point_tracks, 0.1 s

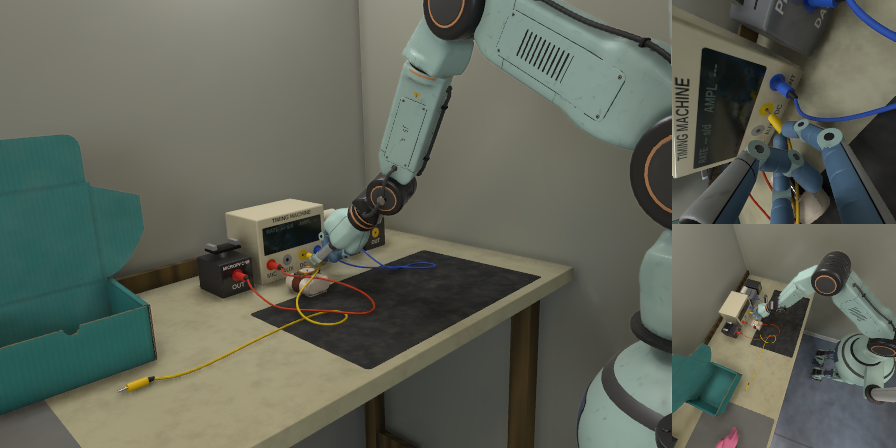R -35 67 1150, -54 51 67, 39 85 -35, 13, tips 0 27 99, 8 1 144, -9 0 145. Base. Camera 391, -5 -97 -24
0: (349.9, 225.9, 1.069)
1: (315.1, 248.3, 1.155)
2: (321.1, 262.2, 1.144)
3: (0.000, 0.027, 0.099)
4: (0.008, 0.001, 0.144)
5: (-0.009, 0.000, 0.145)
base: (0.000, 0.000, 0.000)

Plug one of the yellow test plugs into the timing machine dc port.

0: (353.5, 225.3, 1.061)
1: (319.2, 250.6, 1.144)
2: (322.9, 259.2, 1.137)
4: (-0.002, -0.001, 0.139)
5: (0.002, -0.002, 0.140)
